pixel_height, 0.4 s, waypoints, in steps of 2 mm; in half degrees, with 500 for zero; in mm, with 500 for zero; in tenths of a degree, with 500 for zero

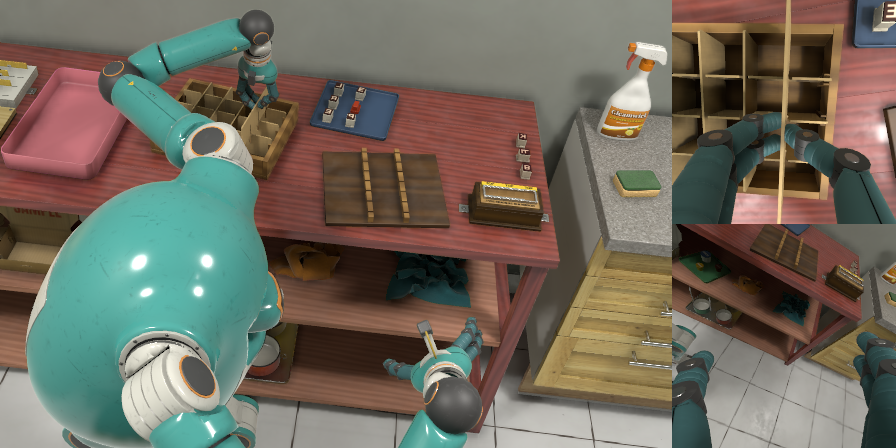R 222 971 679, 6 60 80, 89 -40 24, 126, tips 0 -75 146, 12 74 147, -12 74 147. L -110 1052 1409, -1 98 22, 96 7 -28, 0, tips 0 7 145, 12 -8 146, -12 -7 146. Base. Camera 1998, 5 72 70, 100 -7 0

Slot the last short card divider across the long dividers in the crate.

R431347513 L257109462499501501501t500477486i500518491m500519490 B500500500
